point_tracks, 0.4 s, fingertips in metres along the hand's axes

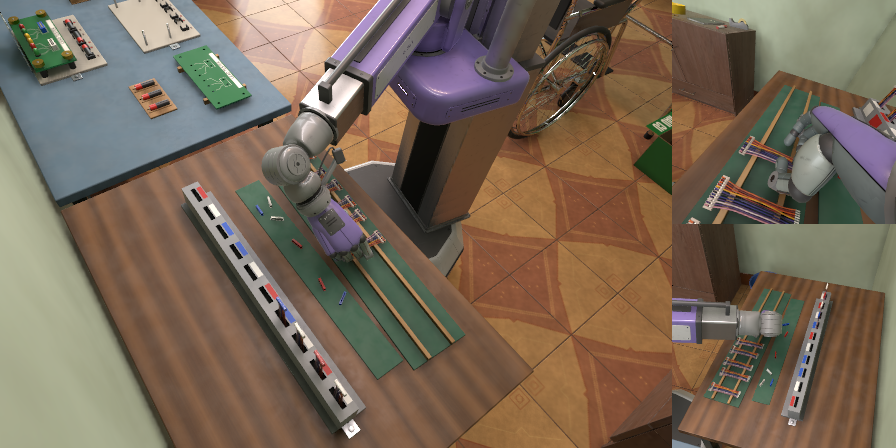R 44 40 912, 29 35 89, 54 71 -45, 5, tips 17 30 104, 18 65 105, 6 36 86, -9 31 78, -18 32 70. Base. Camera 1593, 7 -58 -81
0: (340.4, 221.6, 0.805)
1: (353.3, 238.3, 0.918)
2: (360.5, 247.5, 0.907)
3 thumb: (0.017, 0.030, 0.104)
4 index: (0.018, 0.065, 0.105)
5 middle: (0.006, 0.036, 0.086)
6 ring: (-0.009, 0.031, 0.078)
7 little: (-0.018, 0.032, 0.070)
base: (0.000, 0.000, 0.000)

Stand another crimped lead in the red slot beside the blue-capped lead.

0: (340.1, 224.9, 0.812)
1: (353.0, 241.0, 0.925)
2: (360.2, 250.2, 0.914)
3 thumb: (0.017, 0.029, 0.104)
6 ring: (-0.009, 0.031, 0.077)
7 little: (-0.018, 0.032, 0.071)
